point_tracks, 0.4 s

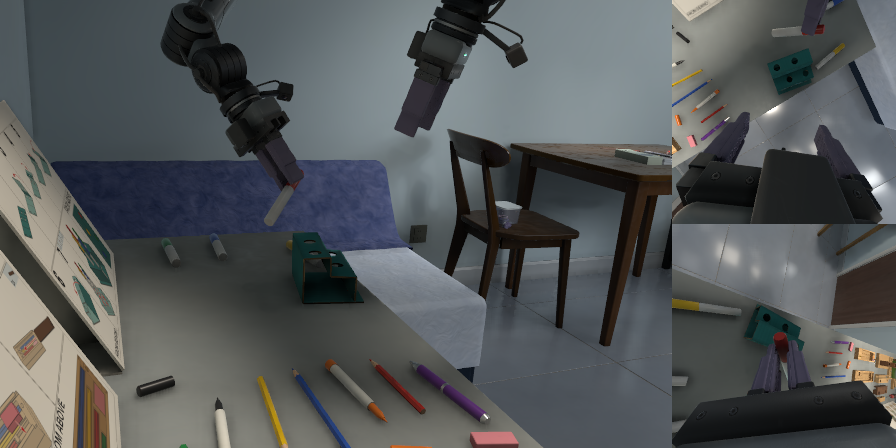R -74 -73 977, 54 84 0, 60 -39 -70, 15. L 112 -143 861, -35 87 35, 34 -23 91, 94. Base. Camera 362, 6 -96 -26
0: (247.8, 113.8, 0.978)
1: (282.4, 182.0, 0.990)
2: (294.4, 172.5, 0.965)
10: (450.7, 37.9, 0.819)
11: (423.5, 118.4, 0.913)
12: (405.5, 124.5, 0.809)
base: (0.000, 0.000, 0.000)

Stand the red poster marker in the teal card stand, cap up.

0: (248.6, 116.3, 0.962)
1: (301.7, 170.1, 0.950)
2: (300.9, 165.8, 0.930)
10: (450.7, 37.8, 0.819)
11: (423.6, 118.3, 0.913)
12: (405.5, 124.5, 0.809)
